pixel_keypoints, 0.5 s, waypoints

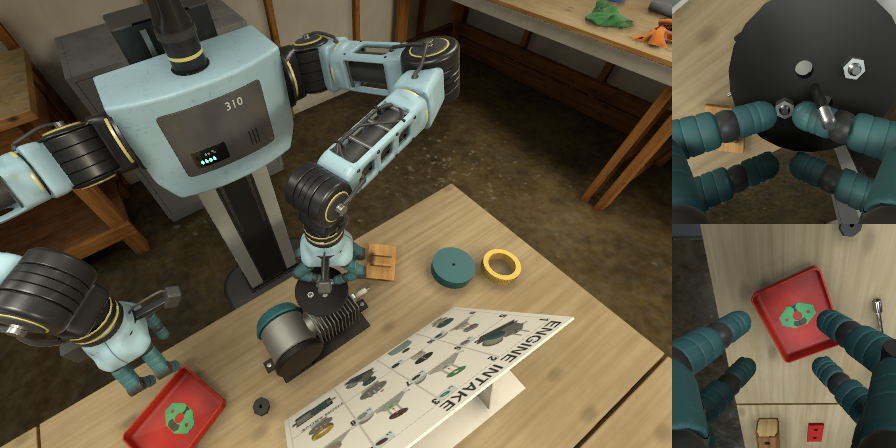R -274 200 510, 7 60 79, 54 64 -54, 41, tips 18 -29 131, 19 29 131, -19 28 131, -19 -29 131. L -8 94 615, 7 60 80, -100 3 6, 8, tips 19 12 109, 19 -12 109, -19 -11 109, -19 11 109. Base. Camera 723, -7 -60 -79

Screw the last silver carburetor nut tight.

R272652500315667502325723498t500500500i500500500m500500500r500500500 L488520500488576499499574502t500495500i500505500m500504500r500495500 B500500500
